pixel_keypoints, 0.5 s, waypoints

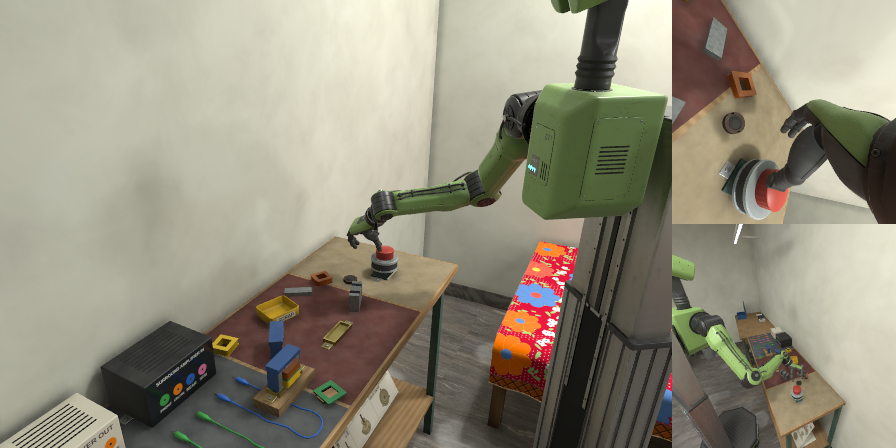R 100 71 1595, 30 66 69, -84 -15 52, 70, tips 15 4 124, 24 89 126, 6 90 126, -10 40 66. Camera 816, -1 -92 -40

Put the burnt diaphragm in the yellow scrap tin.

R520522488534551513504553484t500500500m500500500r500500500
